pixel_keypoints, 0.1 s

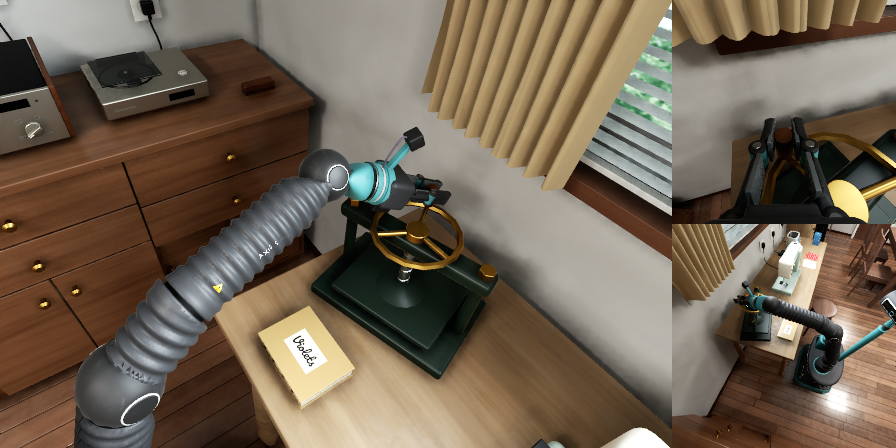R 179 -57 748, 84 6 54, 36 69 -63, 18. Camera 721, 6 -69 -72

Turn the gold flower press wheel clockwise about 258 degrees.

R551443496599448489606459504
